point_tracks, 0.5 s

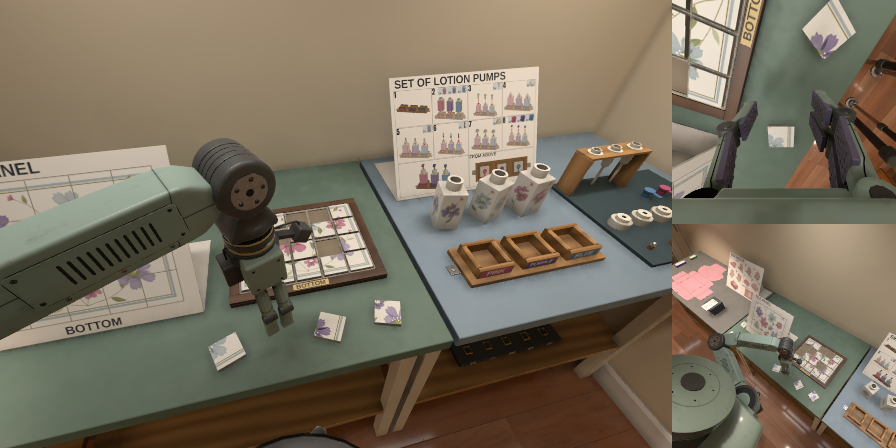R -109 131 503, 0 74 68, 57 56 -61, 62. Base. Camera 512, 0 -74 -68
0: (254.1, 254.2, 0.422)
1: (257.1, 286.6, 0.528)
2: (279.1, 322.7, 0.478)
base: (0.000, 0.000, 0.000)

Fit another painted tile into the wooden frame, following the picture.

0: (255.0, 254.0, 0.422)
1: (257.7, 286.4, 0.528)
2: (279.7, 322.5, 0.479)
base: (-0.024, 0.061, 0.002)
